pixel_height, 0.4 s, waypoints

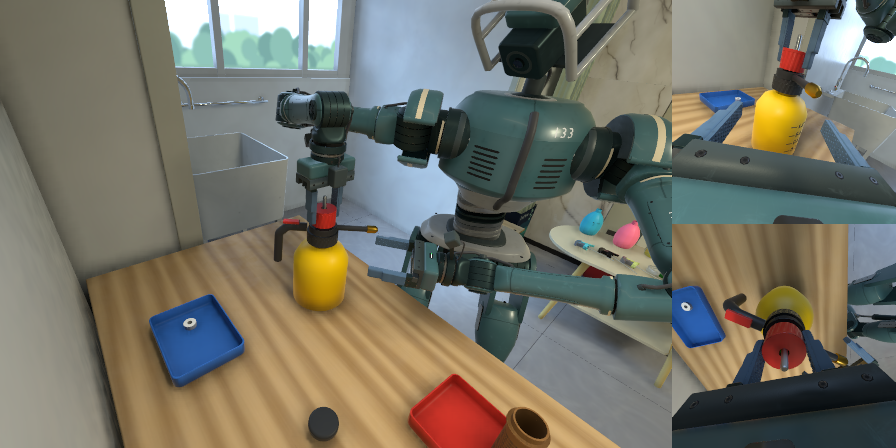R -3 311 584, 0 100 0, 77 0 64, 51. L 117 384 549, -97 0 24, 24 0 97, 110. Base. Camera 534, 4 50 87, 100 -7 0

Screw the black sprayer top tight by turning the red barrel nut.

R322213223499500500511 L377254151500501500500 B500500500
